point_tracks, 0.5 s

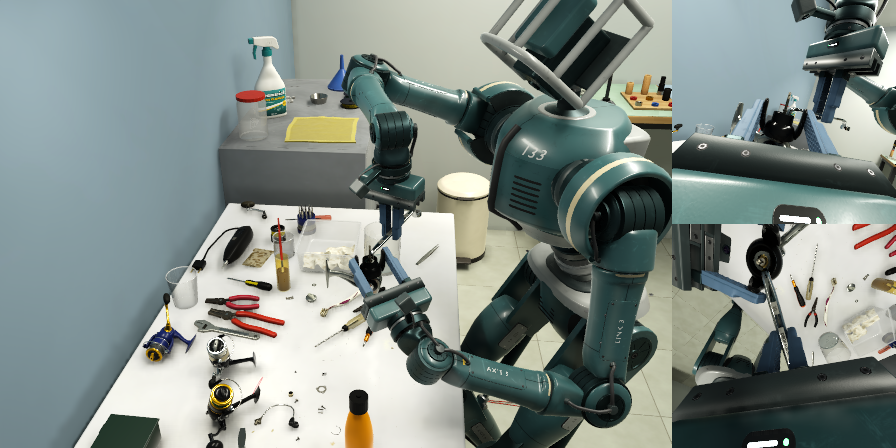R 105 13 1162, 5 82 57, -85 -27 46, 12. L 62 66 1107, -43 -76 49, 90 -31 32, 56. Base. Camera 1609, -2 -87 -49
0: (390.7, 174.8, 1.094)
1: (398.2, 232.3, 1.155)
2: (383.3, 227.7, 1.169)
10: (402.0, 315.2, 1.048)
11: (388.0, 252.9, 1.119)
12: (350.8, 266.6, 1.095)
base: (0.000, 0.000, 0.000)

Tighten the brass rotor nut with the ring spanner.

0: (362.5, 169.2, 1.109)
1: (366.1, 225.7, 1.173)
2: (355.7, 226.3, 1.171)
10: (402.2, 315.0, 1.048)
11: (385.8, 253.5, 1.117)
12: (353.2, 265.6, 1.096)
